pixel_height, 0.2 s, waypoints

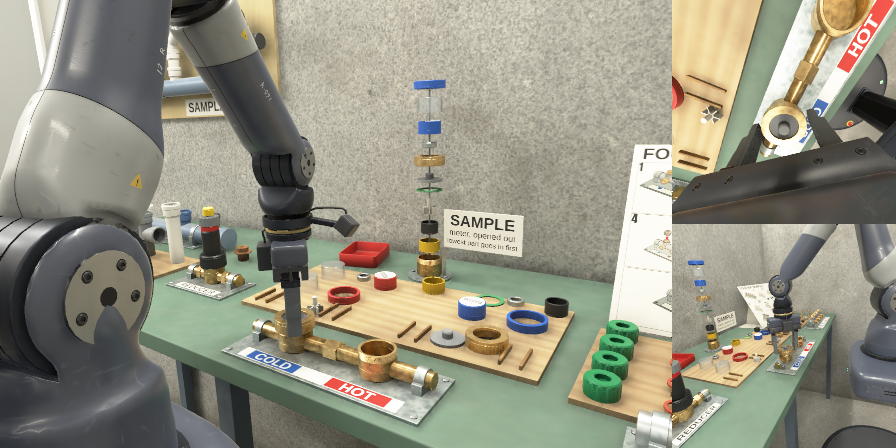R -73 287 648, 0 100 -1, 9 -1 -100, 65. Base. Camera 340, -1 23 97, 100 4 0

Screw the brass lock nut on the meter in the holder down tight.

R293315053501442500500
